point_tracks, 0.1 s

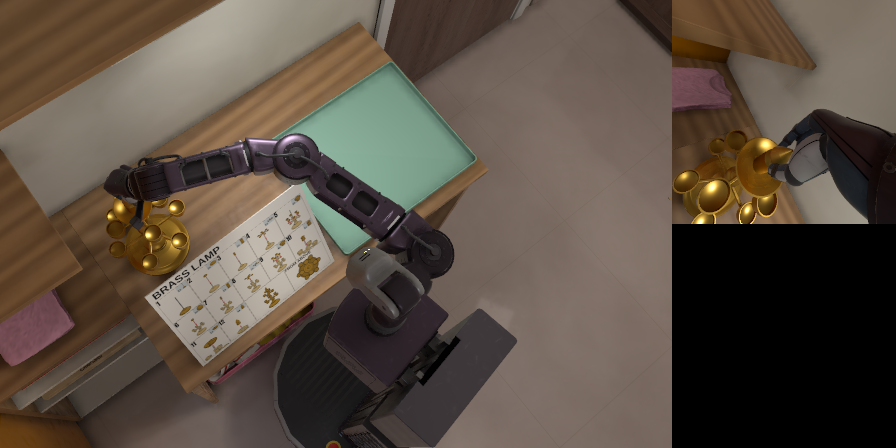R -438 -52 1413, -6 31 95, -91 -40 8, 11, tips 12 22 104, 13 55 105, 5 36 57, -8 34 51, -17 33 47. Base. Camera 1688, 6 -31 -95
0: (111.9, 176.8, 1.299)
1: (133.1, 201.3, 1.412)
2: (120.1, 195.5, 1.414)
3: (0.012, 0.022, 0.104)
4: (0.013, 0.055, 0.105)
5: (0.005, 0.036, 0.057)
6: (-0.008, 0.034, 0.051)
7: (-0.017, 0.033, 0.047)
base: (0.000, 0.000, 0.000)

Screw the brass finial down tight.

0: (111.6, 176.8, 1.299)
1: (129.1, 202.0, 1.410)
2: (123.3, 195.2, 1.414)
3: (0.014, 0.038, 0.100)
4: (0.015, 0.042, 0.101)
5: (0.005, 0.036, 0.056)
6: (-0.008, 0.034, 0.050)
7: (-0.017, 0.033, 0.045)
base: (0.000, 0.000, -0.001)
